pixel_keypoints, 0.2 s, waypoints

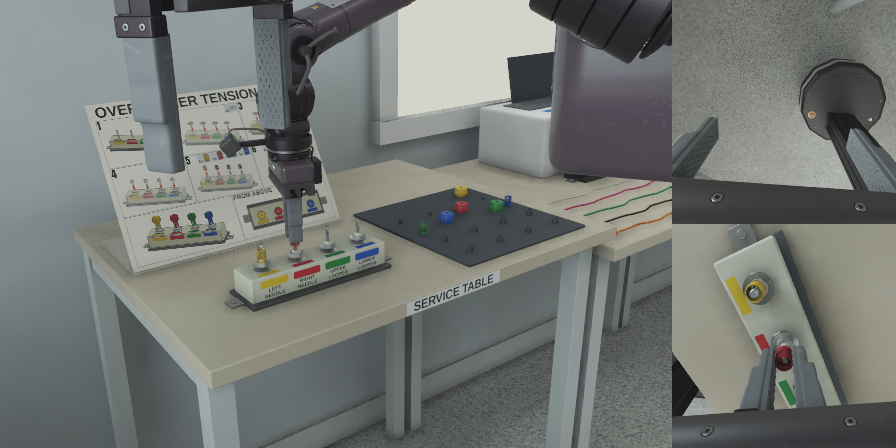R -65 12 1041, 3 94 35, -28 -32 90, 14. L -70 -60 426, 3 94 34, 43 -32 84, 110. Base. Camera 1308, -3 -94 -34

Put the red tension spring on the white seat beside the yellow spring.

R453403502459519508456512496 L371097500441329500323392500 B500500500
